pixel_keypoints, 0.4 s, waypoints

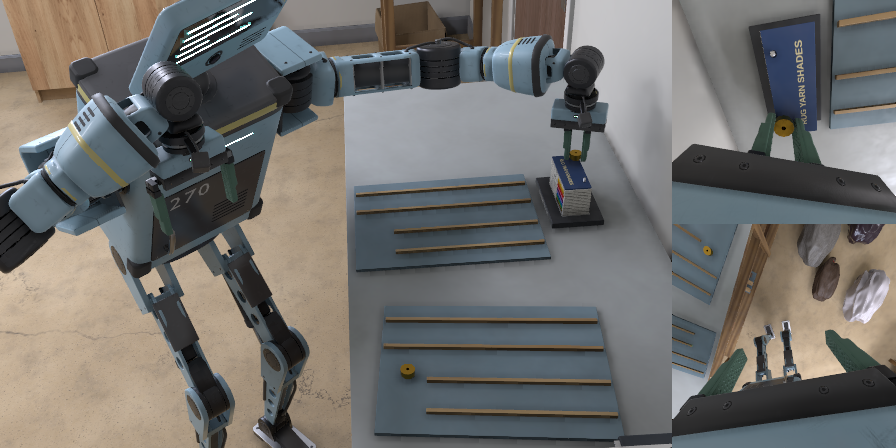R -215 -23 1283, 9 80 59, -77 43 -47, 110. L 526 -153 1784, 9 80 59, -93 -14 34, 25. Base. Camera 1088, -9 -80 -59

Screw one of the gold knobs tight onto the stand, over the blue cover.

R348379500 L740322501732388505740400497 B500500500
